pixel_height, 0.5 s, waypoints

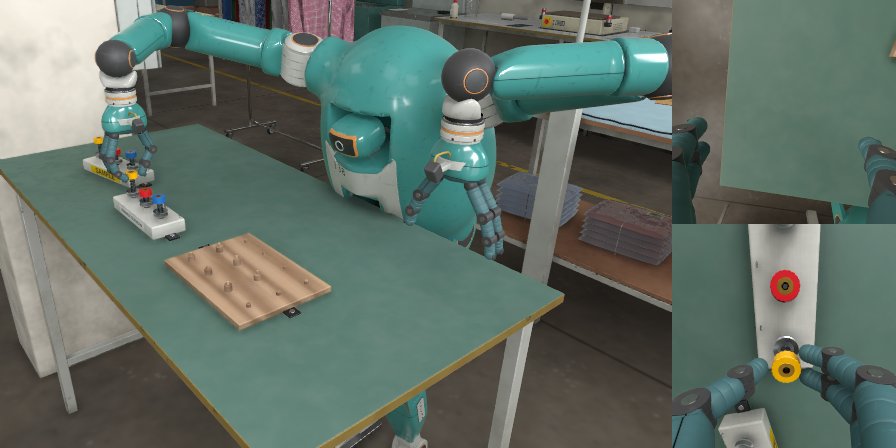R -426 444 1171, 0 100 0, -74 0 -67, 26, tips 0 -23 146, 12 21 147, -12 21 147. L 182 392 801, 0 100 0, -74 0 67, 126, tips 0 75 145, 12 -74 147, -12 -74 147. Camera 531, 1 43 90, 100 -2 0

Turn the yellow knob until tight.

R130170087499373500499t500501500i500500500m500500500 L450230139
